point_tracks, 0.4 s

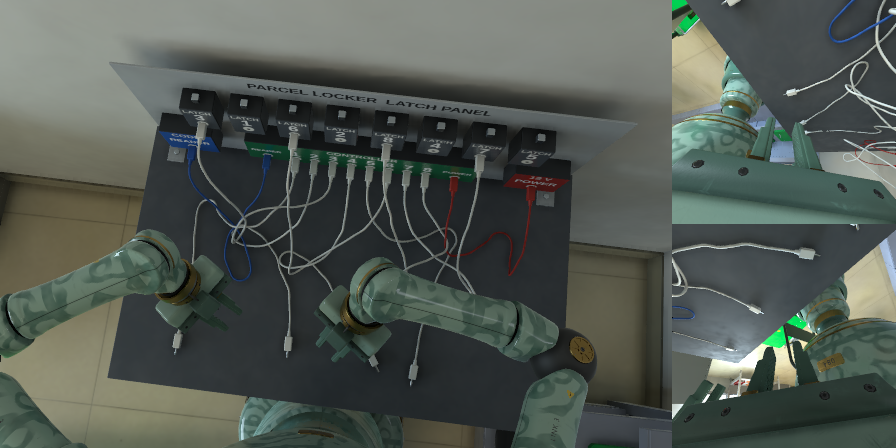R -9 207 998, -36 55 76, 72 68 -14, 25. L -184 157 1009, 41 49 76, 64 -75 14, 25. Base. Camera 1203, 0 -21 -98
0: (357.6, 315.6, 0.907)
1: (320.2, 336.8, 1.001)
2: (339.5, 355.7, 0.995)
10: (183.6, 286.3, 0.918)
11: (235.4, 305.1, 1.013)
12: (217.7, 325.6, 1.006)
base: (0.000, 0.000, 0.000)

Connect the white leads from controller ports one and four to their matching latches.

0: (354.4, 320.0, 0.951)
1: (335.9, 357.0, 1.039)
2: (361.3, 360.6, 1.038)
10: (162.9, 293.4, 0.963)
11: (202.4, 327.4, 1.052)
12: (178.2, 336.4, 1.049)
